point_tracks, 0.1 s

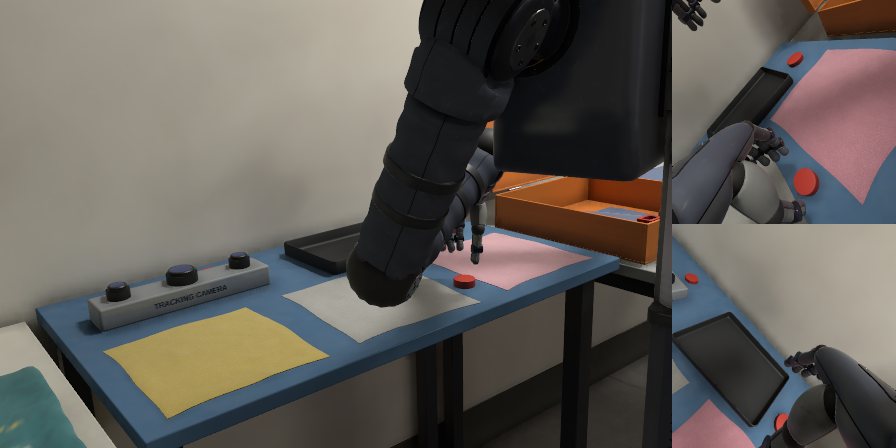R 196 -177 1355, 6 96 26, -77 -13 62, 96, tips 15 -12 123, 21 106 124, 4 106 125, -13 107 122, -28 104 102. L 230 46 1197, 5 96 28, 27 26 -93, 57, tips 15 -11 124, 21 -83 126, 4 -83 125, -12 -84 122, -27 -86 109. Base. Camera 441, -6 -96 -26
0: (431.6, 74.1, 1.323)
1: (458.3, 136.4, 1.319)
2: (408.5, 133.8, 1.391)
3: (0.015, -0.012, 0.123)
4: (0.021, 0.106, 0.124)
5: (0.004, 0.106, 0.125)
6: (-0.013, 0.107, 0.122)
7: (-0.028, 0.104, 0.102)
10: (464.8, 182.9, 1.164)
11: (474.6, 255.3, 1.162)
12: (455.2, 242.7, 1.233)
13: (0.015, -0.011, 0.124)
14: (0.021, -0.083, 0.126)
15: (0.004, -0.083, 0.125)
16: (-0.012, -0.084, 0.122)
17: (-0.027, -0.086, 0.109)
base: (0.000, 0.000, 0.000)

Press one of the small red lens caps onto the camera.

0: (431.5, 74.1, 1.323)
1: (458.2, 136.4, 1.319)
2: (408.4, 133.9, 1.391)
10: (464.4, 182.7, 1.164)
11: (474.3, 255.1, 1.161)
12: (454.8, 242.4, 1.233)
13: (0.015, -0.010, 0.124)
16: (-0.012, -0.083, 0.122)
